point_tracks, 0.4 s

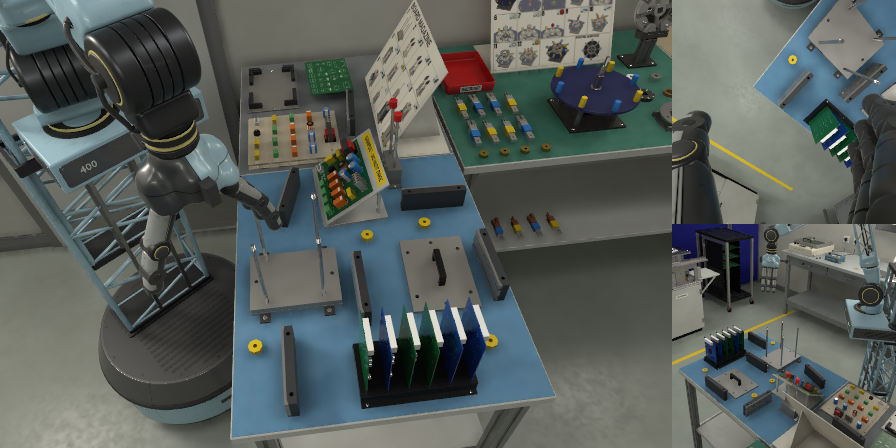R -177 25 687, 4 66 75, 71 -54 44, 152, tips 0 -92 176, 30 90 178, 0 90 178, -30 90 178. Base. Camera 928, -4 -66 -75
0: (186.1, 178.2, 0.597)
1: (154.9, 277.1, 0.648)
2: (257.0, 208.5, 0.725)
3: (0.000, -0.092, 0.176)
4: (0.030, 0.090, 0.178)
5: (0.000, 0.090, 0.178)
6: (-0.030, 0.090, 0.178)
base: (0.000, 0.000, 0.000)

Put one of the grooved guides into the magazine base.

0: (185.2, 178.5, 0.596)
1: (154.1, 277.5, 0.648)
2: (256.4, 208.7, 0.724)
base: (0.017, -0.001, -0.120)
